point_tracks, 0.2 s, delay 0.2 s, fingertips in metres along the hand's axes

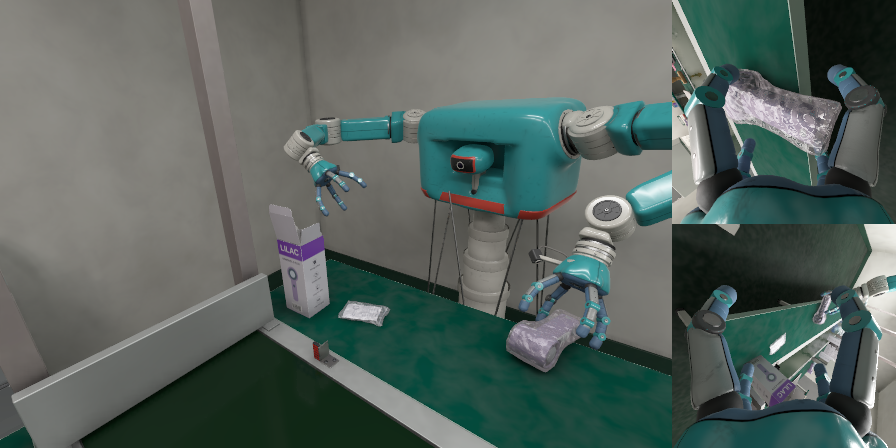R 24 -72 956, 63 74 -24, 1 -31 -95, 122, tips 0 -68 123, 67 0 123, 0 67 123, -67 0 123. L 398 177 605, -48 87 -8, 8 13 99, 114, tips 0 64 123, 65 0 123, 0 -64 123, -64 0 123. Base. Camera 435, -7 -94 -35
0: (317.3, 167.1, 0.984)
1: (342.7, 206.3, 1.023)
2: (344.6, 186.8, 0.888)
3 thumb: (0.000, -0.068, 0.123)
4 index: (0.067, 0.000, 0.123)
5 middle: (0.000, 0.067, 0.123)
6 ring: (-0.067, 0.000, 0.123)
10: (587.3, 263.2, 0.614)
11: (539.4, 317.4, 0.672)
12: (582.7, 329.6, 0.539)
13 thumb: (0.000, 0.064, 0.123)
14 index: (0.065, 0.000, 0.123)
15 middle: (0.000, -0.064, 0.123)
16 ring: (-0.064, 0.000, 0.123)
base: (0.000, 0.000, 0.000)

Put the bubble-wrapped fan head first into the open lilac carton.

4 index: (0.068, 0.000, 0.123)
5 middle: (0.000, 0.068, 0.123)
6 ring: (-0.068, 0.000, 0.123)
10: (587.3, 263.1, 0.614)
11: (541.6, 318.0, 0.663)
12: (579.5, 328.7, 0.547)
13 thumb: (0.000, 0.057, 0.123)
14 index: (0.053, 0.000, 0.123)
15 middle: (0.000, -0.053, 0.123)
16 ring: (-0.053, 0.000, 0.123)
